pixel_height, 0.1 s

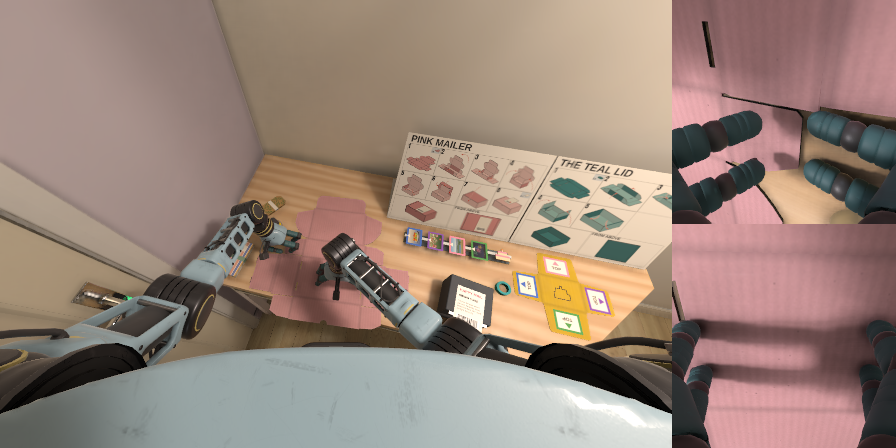R 10 760 237, 0 100 0, -99 0 10, 112, tips 19 -66 131, 19 65 131, -19 67 131, -19 -65 131. L -160 774 351, 37 93 -4, -92 37 11, 25, tips 19 21 110, 19 -20 109, -19 -20 109, -19 21 110. Base. Head 0 60. Camera 775, 0 87 50, 100 0 0

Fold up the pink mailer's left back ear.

R339278011500491500499t500501501i500501500m500497501r500501500 L285253000499488500502t500502501i500500500m500500500r500502501 B500500500
